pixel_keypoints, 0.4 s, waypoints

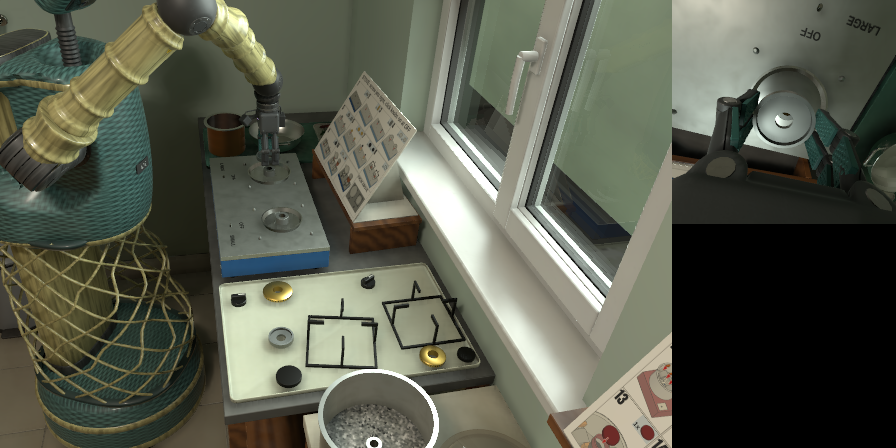R -203 -209 1767, -5 82 57, -22 -56 80, 70. Base. Camera 1006, 5 -82 -57

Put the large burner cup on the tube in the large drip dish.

R431349510434413513431394508 B500500500
